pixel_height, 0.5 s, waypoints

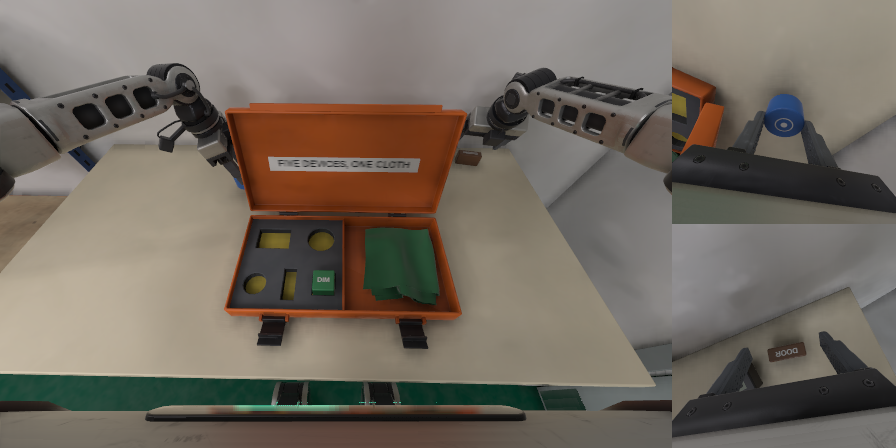R 369 401 559, 10 86 49, 98 0 -20, 94. L -223 403 452, 25 97 6, -24 0 97, 52. Base. Head 0 54. Camera 468, 0 81 59, 100 0 0

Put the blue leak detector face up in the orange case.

R475141067 L209173108504484489490
